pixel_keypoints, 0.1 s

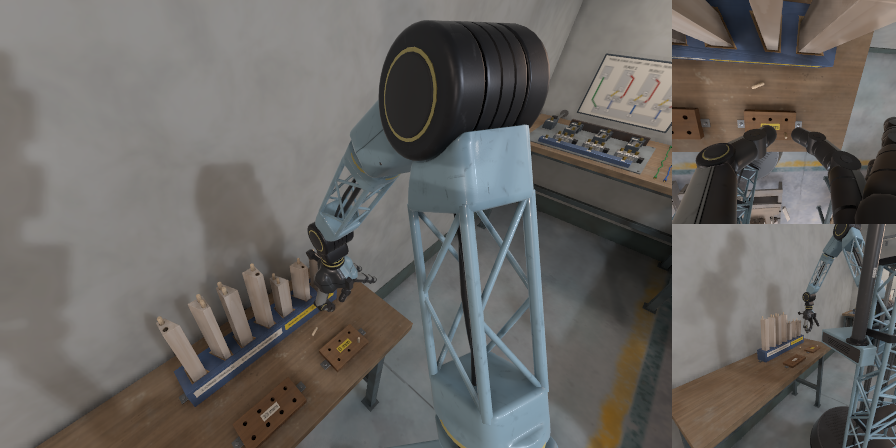R 2 225 899, 5 74 67, 73 -49 48, 19, tips 0 -22 176, 30 125 157, 0 20 178, -30 125 157. Base. Camera 909, 0 -77 -64

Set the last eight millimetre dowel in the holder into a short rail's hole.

R511604514509644515515634510t500501500i500500500m500500500r500500500 B500500500
